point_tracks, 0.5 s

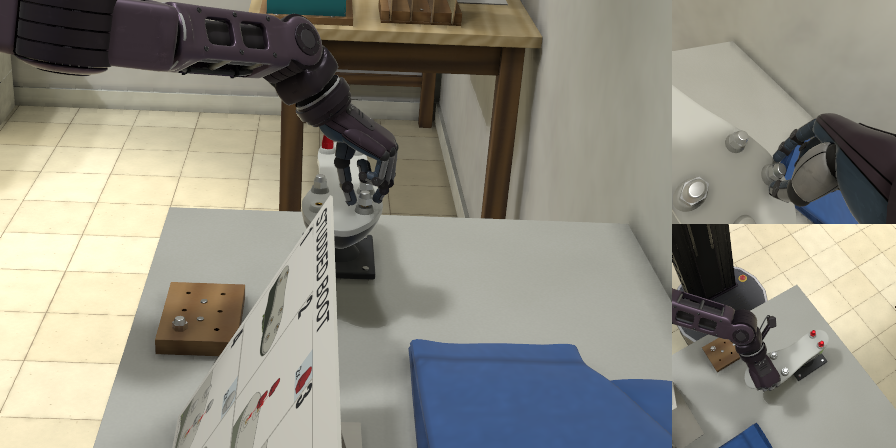R 34 -34 1315, -5 90 43, 100 4 3, 9, tips 7 24 105, 19 54 106, 6 37 59, -8 34 53, -18 33 48. Base. Camera 1499, 4 -90 -43
0: (370.2, 96.6, 1.263)
1: (351.6, 193.2, 1.314)
2: (376.6, 194.2, 1.315)
3: (0.007, 0.024, 0.105)
4: (0.019, 0.054, 0.106)
5: (0.006, 0.037, 0.059)
6: (-0.008, 0.034, 0.053)
7: (-0.018, 0.033, 0.048)
base: (0.000, 0.000, 0.000)

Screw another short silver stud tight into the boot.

0: (370.2, 96.7, 1.263)
1: (355.4, 193.5, 1.314)
2: (372.8, 194.2, 1.315)
3: (0.013, 0.044, 0.102)
4: (0.017, 0.034, 0.101)
6: (-0.008, 0.034, 0.054)
